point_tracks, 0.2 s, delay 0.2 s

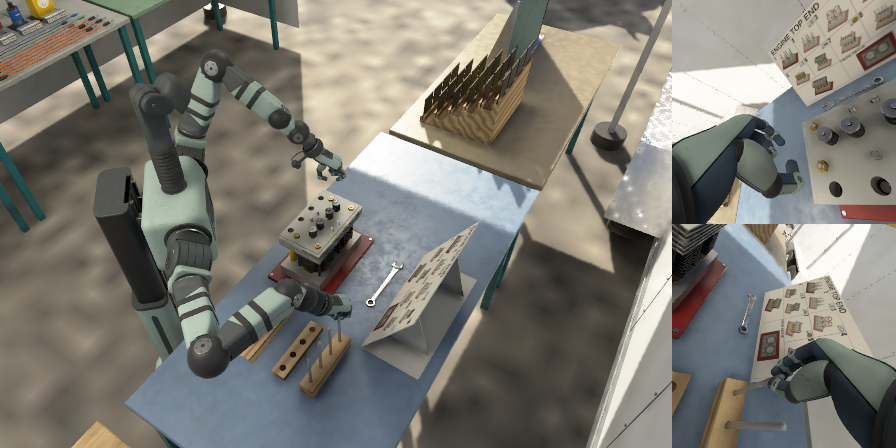R 6 253 1464, 3 66 75, 89 -36 28, 2, tips 13 32 104, 19 47 105, 6 47 105, -9 34 53. L -14 -136 1681, 1 68 74, -100 -5 7, 14, tips 14 -21 90, 14 -59 91, 5 -36 62, -8 -34 56. Base. Camera 1428, -1 -68 -74
0: (336.0, 290.3, 1.374)
1: (333.7, 316.6, 1.461)
2: (340.8, 313.4, 1.467)
3: (0.013, 0.032, 0.104)
4: (0.019, 0.047, 0.105)
5: (0.006, 0.047, 0.105)
6: (-0.009, 0.034, 0.053)
10: (329.7, 150.3, 1.593)
11: (325.2, 179.6, 1.682)
12: (335.9, 180.1, 1.680)
13: (0.014, -0.021, 0.090)
14: (0.014, -0.059, 0.091)
15: (0.005, -0.036, 0.062)
16: (-0.008, -0.034, 0.056)
base: (0.000, 0.000, 0.000)

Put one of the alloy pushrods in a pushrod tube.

0: (336.0, 282.4, 1.349)
1: (334.0, 309.5, 1.436)
2: (340.6, 306.5, 1.441)
3: (0.013, 0.039, 0.102)
4: (0.019, 0.045, 0.104)
5: (0.005, 0.043, 0.104)
6: (-0.009, 0.034, 0.050)
10: (329.7, 150.3, 1.593)
11: (325.3, 179.6, 1.682)
12: (335.9, 180.1, 1.680)
14: (0.014, -0.058, 0.092)
